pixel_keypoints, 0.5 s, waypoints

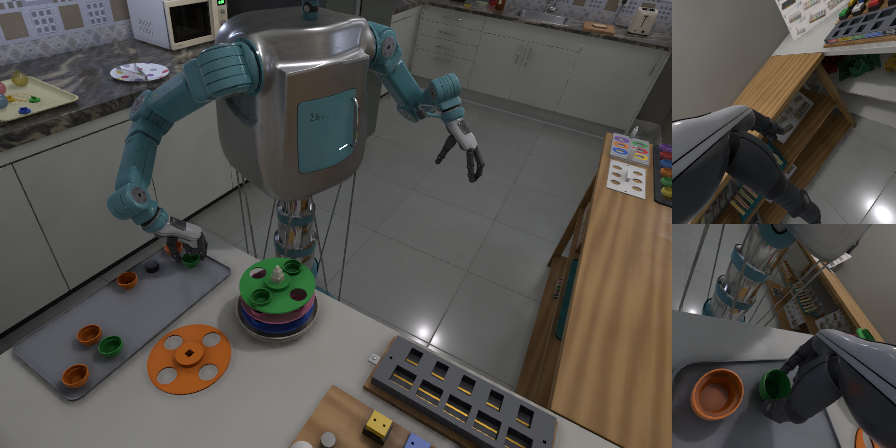R -378 86 1083, -8 79 61, 97 -8 22, 25, tips 15 18 125, 15 74 126, 6 43 74. L 339 -156 1185, -8 79 61, -69 -49 54, 96, tips 15 12 123, 21 -106 124, 4 -106 125. Base. Camera 1632, 8 -79 -61

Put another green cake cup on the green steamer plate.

R346472472347531476359528473t501512498i502487497m500500495 B500500500
